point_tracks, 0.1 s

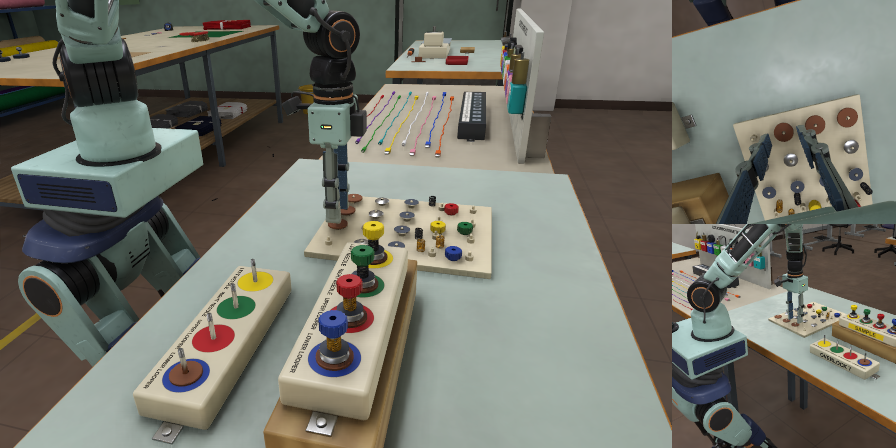R 2 -35 851, 3 89 46, 25 -45 86, 46. Base. Camera 1277, -3 -89 -46
0: (333.9, 137.0, 0.796)
1: (331.5, 211.0, 0.823)
2: (340.7, 195.4, 0.879)
base: (0.000, 0.000, 0.000)

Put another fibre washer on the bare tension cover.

0: (333.9, 139.3, 0.798)
1: (331.6, 213.1, 0.825)
2: (340.8, 197.4, 0.881)
